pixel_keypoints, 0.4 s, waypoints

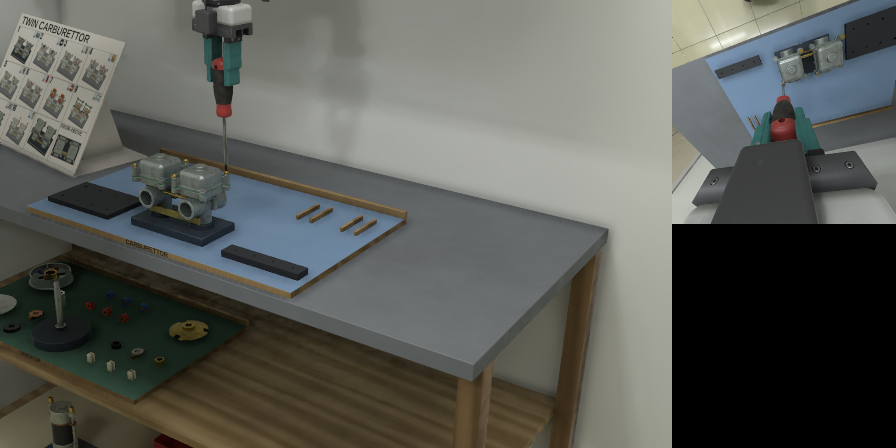R -191 -251 1600, -2 92 39, -77 -27 58, 31. Base. Camera 705, 2 -92 -39

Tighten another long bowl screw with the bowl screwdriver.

R385168500389280498386271502 B500500500
